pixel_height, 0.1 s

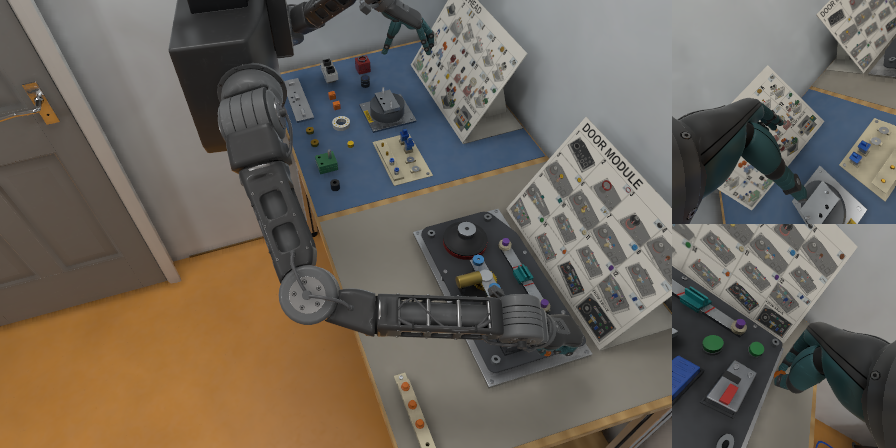R 342 1013 493, 1 100 -1, 96 -1 27, 0, tips 15 36 125, 16 58 126, 7 45 62, -10 43 56. L 126 843 1297, 0 100 0, -100 0 10, 96, tips 15 12 123, 21 -106 124, 4 -106 125, -13 -107 122. Base. Camera 1097, -6 77 64, 100 8 0

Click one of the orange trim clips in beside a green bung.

R567333084500500499499t501514495i502486495m500500500r500500500 L406049254500500500500 B500500500
